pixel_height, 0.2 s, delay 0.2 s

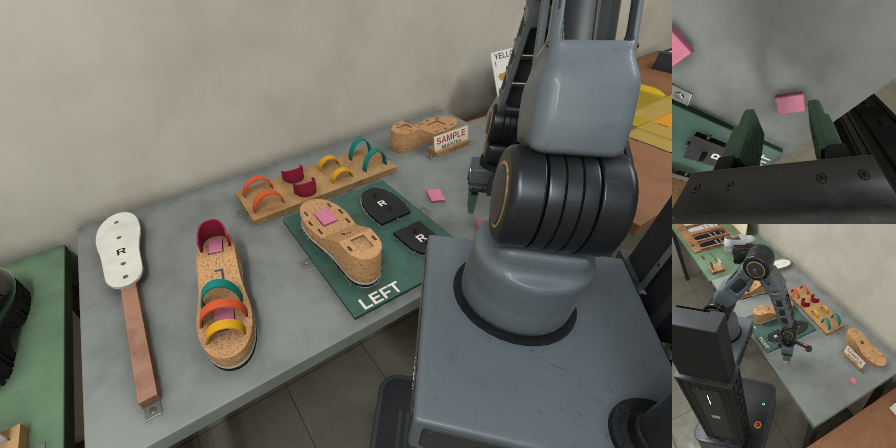R 300 502 618, -1 100 -1, 98 1 -21, 50. Base. Camera 555, -3 66 75, 100 5 0

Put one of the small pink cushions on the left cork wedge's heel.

R488205052500502500500 B500500500
